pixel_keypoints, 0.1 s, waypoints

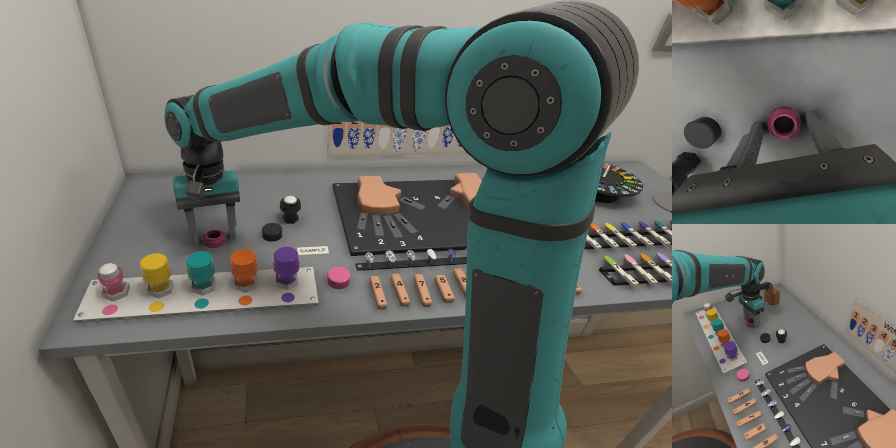R -238 20 823, -1 87 49, -95 15 -29, 59. Camera 527, 5 -81 -59

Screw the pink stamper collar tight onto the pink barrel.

R369429500388511493368517507
